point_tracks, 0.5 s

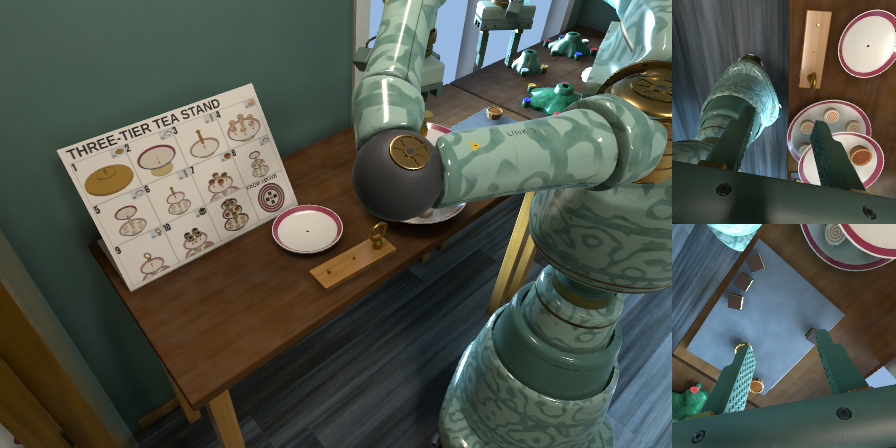R 357 -370 1079, 0 75 67, -100 5 -6, 56. L 103 -152 753, 0 74 67, -45 -59 67, 52. Base. Camera 752, 0 -74 -67
0: (506.1, 2.5, 0.999)
1: (510.1, 58.0, 1.081)
2: (477.0, 59.2, 1.077)
10: (408.2, 51.1, 0.673)
11: (388.7, 116.2, 0.777)
12: (413.6, 137.2, 0.729)
base: (0.000, 0.000, 0.000)

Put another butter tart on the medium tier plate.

0: (532.5, -11.1, 1.073)
1: (533.1, 40.3, 1.162)
2: (505.5, 44.3, 1.145)
10: (408.4, 51.1, 0.673)
11: (388.8, 116.3, 0.777)
12: (413.8, 137.3, 0.729)
